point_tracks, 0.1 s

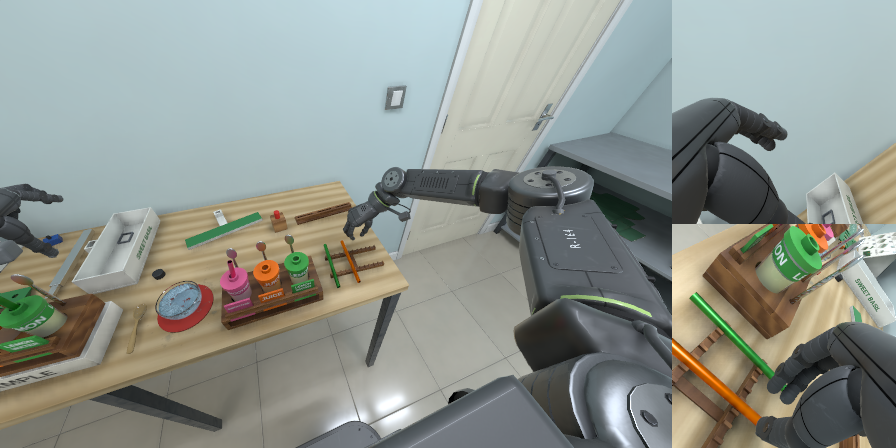R 66 33 691, -5 64 77, -96 18 -21, 18, tips 13 24 105, 20 54 105, 5 55 105, -9 34 56, -18 33 50. L -470 1 368, -18 29 94, 29 93 -23, 81, tips 13 8 104, 20 -87 105, 5 -87 106, -9 -34 55, -18 -33 50. Base. Head -20 43. Camera 600, 0 -73 -68
0: (361.6, 206.6, 0.599)
1: (362.0, 232.5, 0.695)
2: (350.4, 234.9, 0.687)
3: (0.013, 0.024, 0.105)
4: (0.020, 0.054, 0.105)
5: (0.005, 0.055, 0.105)
6: (-0.009, 0.034, 0.056)
7: (-0.018, 0.033, 0.050)
10: (-58.5, 193.5, 0.255)
11: (48.7, 253.1, 0.356)
12: (48.7, 196.1, 0.379)
13: (0.013, 0.008, 0.104)
14: (0.020, -0.087, 0.105)
15: (0.005, -0.087, 0.106)
16: (-0.009, -0.034, 0.055)
17: (-0.018, -0.033, 0.050)
base: (0.000, 0.000, 0.000)
head: (-0.352, 0.750)

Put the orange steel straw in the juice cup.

0: (354.7, 206.3, 0.633)
1: (357.5, 233.5, 0.722)
2: (346.3, 235.8, 0.715)
4: (0.020, 0.055, 0.106)
5: (0.005, 0.056, 0.105)
7: (-0.018, 0.032, 0.050)
10: (-59.0, 193.7, 0.255)
11: (48.4, 253.3, 0.356)
12: (48.5, 196.2, 0.379)
14: (0.020, -0.086, 0.105)
16: (-0.009, -0.034, 0.054)
17: (-0.017, -0.033, 0.050)
head: (-0.349, 0.750)
